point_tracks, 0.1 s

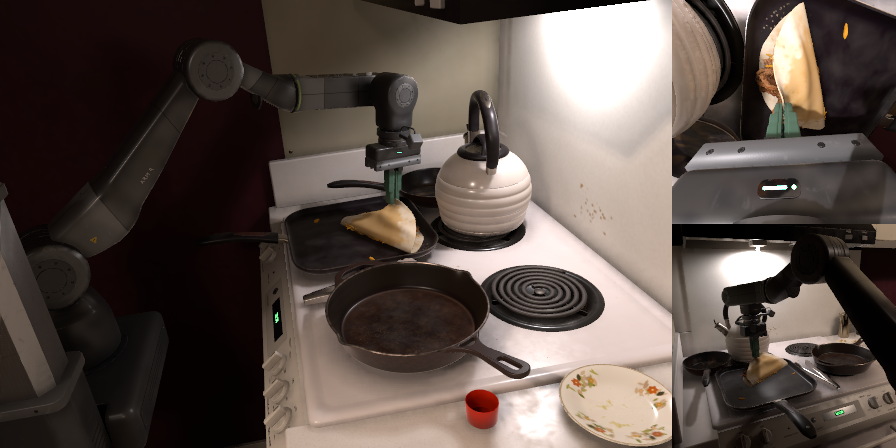R 122 -58 1173, 2 92 39, -89 20 -42, 2. Camera 557, -10 -90 -43
0: (392.4, 142.3, 1.126)
1: (395.6, 195.5, 1.178)
2: (387.1, 197.3, 1.168)

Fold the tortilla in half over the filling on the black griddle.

0: (394.6, 149.2, 1.134)
1: (398.3, 201.4, 1.186)
2: (390.2, 203.4, 1.178)
